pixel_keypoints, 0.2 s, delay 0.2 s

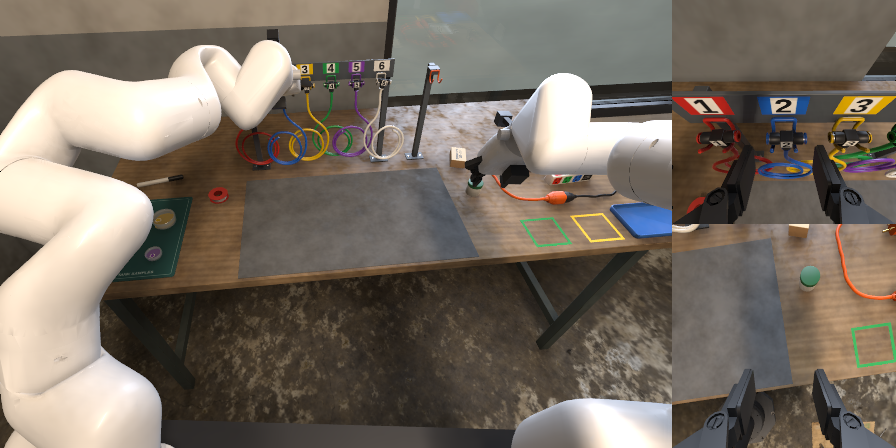R 338 -101 778, 1 32 95, 100 3 -2, 54. L -137 -327 869, -9 -20 98, 99 -8 7, 54. Camera 704, 0 -68 -73

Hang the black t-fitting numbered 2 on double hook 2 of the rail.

R679386500 L439302400460322417427325417
